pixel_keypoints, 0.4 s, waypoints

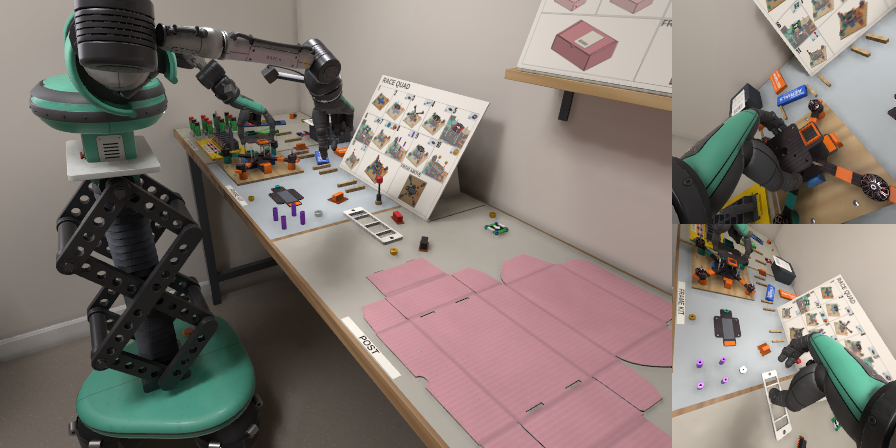R -19 -165 968, 2 88 47, 20 -47 86, 44, tips 15 17 124, 23 76 126, 6 76 125, -10 40 66, -21 39 60. L -237 -259 1337, 2 86 51, -88 26 -40, 71, tips 15 -4 124, 24 -90 125, 6 -90 125, -10 -43 56, -22 -42 51. Base. Camera 494, -1 -88 -47

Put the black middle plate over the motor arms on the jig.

R489302500487394497493378503t500500500r500500499l500500500 L416313501409376503433369498t500487500i500505500m500507499r500500500l500500500 B500500500
